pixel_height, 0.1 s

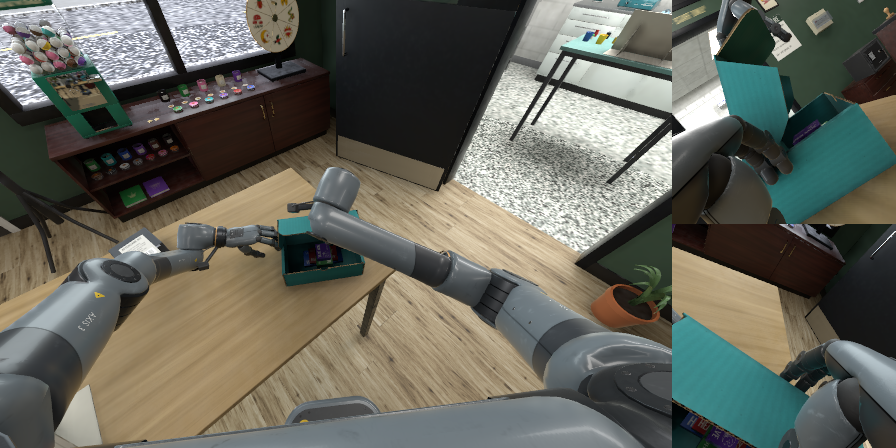R -25 522 429, -1 99 -10, -10 10 99, 91, tips 17 -7 124, 28 100 125, 6 101 124, -17 100 121. L -217 675 448, 51 85 10, -83 52 -20, 49, tips 16 -14 123, 27 -79 125, 6 -80 124, -16 -81 121. Base. Head -6 50. Camera 736, 0 77 64, 100 0 0

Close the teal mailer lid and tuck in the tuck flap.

R321226206486508497499t500500500i500499500m500499500r500500500 L268249060500500500501t500500500i500501500m500499501r500500500 B500500500
